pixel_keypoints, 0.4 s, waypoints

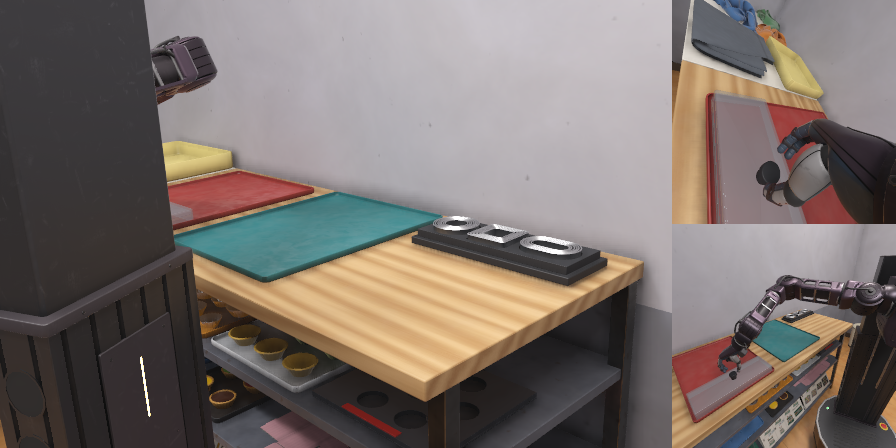R -463 -95 1594, 5 96 29, 12 -29 95, 39, tips 13 13 104, 20 65 105, 5 65 105, -8 33 55, -18 33 50. Base. Camera 428, -5 -96 -29

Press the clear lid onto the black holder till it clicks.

R292382506294464504306452508t500501500i500501500m500501500r500500500l500500500 B500500500
